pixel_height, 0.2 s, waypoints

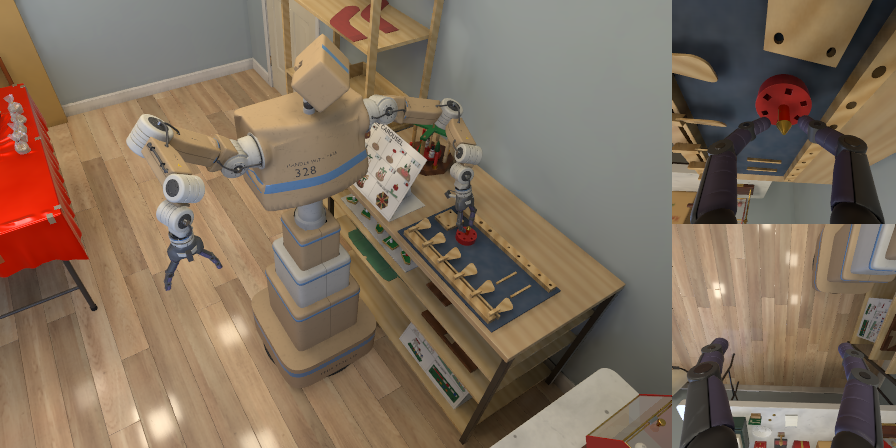R -376 1070 832, 0 100 0, 86 0 52, 126, tips 0 -74 146, 0 74 147. L 534 1345 1300, 24 94 -23, 69 0 72, 31, tips 0 24 146, 0 -24 147. Base. Camera 1417, 1 72 70, 100 -2 0

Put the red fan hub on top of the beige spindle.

R193274347500500500500i500500500 L466228061500500500501t500500500i500500500 B500500500
